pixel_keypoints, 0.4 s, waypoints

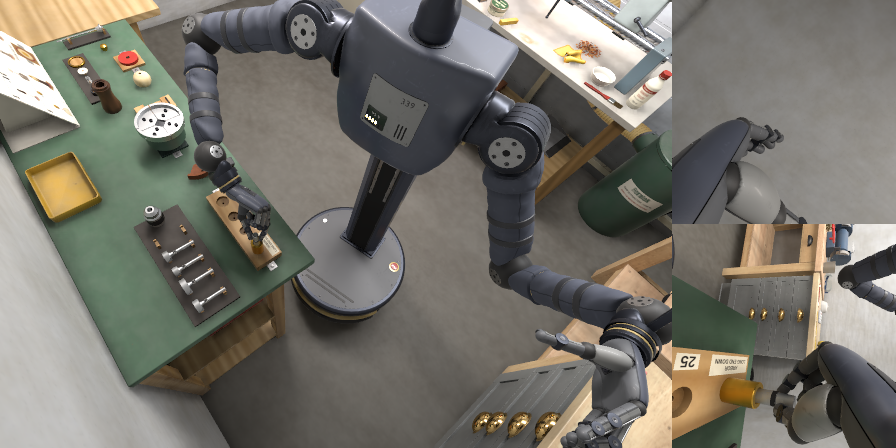R -210 30 932, -8 96 28, 100 7 6, 0, tips 12 39 122, 15 62 126, 7 44 67, -10 40 60, -21 40 54. L 280 195 446, -99 -11 -12, 0 -75 66, 96, tips 15 12 123, 21 -106 124, 4 -106 125, -13 -107 122, -28 -104 102. Base. Camera 962, 12 -46 -88

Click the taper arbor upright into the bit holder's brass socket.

R420449506415516509423517509t510541473i512449466m500501497r500501497l500501498 L809744499706669499744817499 B500500501
